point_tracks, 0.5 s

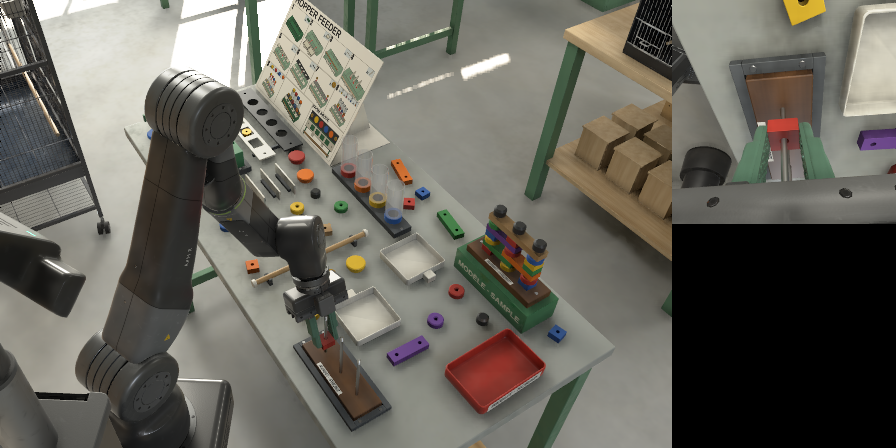R -21 218 1303, 17 87 46, 85 -37 38, 26. Base. Camera 1143, 1 -70 -71
0: (312.3, 284.2, 1.247)
1: (313.6, 340.9, 1.294)
2: (334.1, 330.6, 1.311)
base: (0.000, 0.000, 0.000)

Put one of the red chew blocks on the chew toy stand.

0: (312.3, 294.3, 1.267)
1: (311.4, 350.6, 1.313)
2: (335.9, 338.0, 1.334)
